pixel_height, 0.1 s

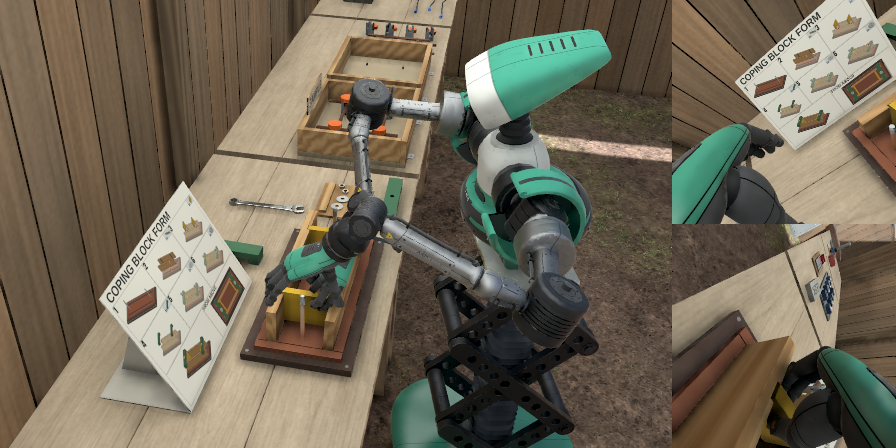R -10 1047 1245, -48 88 7, -14 0 -99, 13, tips 15 30 125, 24 59 125, 6 57 125, -10 43 56, -22 42 51. L -31 867 1040, 0 100 0, 98 0 -20, 96, tips 15 12 123, 21 -106 124, 4 -106 125, -13 -107 122, -28 -104 102. Base. Camera 1148, 1 56 83, 100 -3 0

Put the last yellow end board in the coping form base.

R318301097500500500487t500518495i499495498m500488494r500500500l500500500 L306296281 B500500500
